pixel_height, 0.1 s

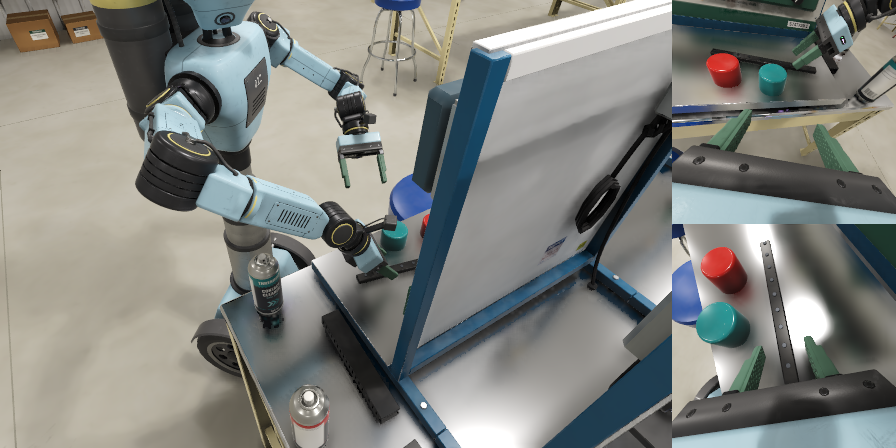R 129 721 598, 58 79 20, 32 0 -95, 55. L 92 675 837, 19 56 -81, -98 1 -22, 86. Camera 793, 2 71 71, 100 -2 0

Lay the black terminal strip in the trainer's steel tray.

R372260101500500500500 L364180118
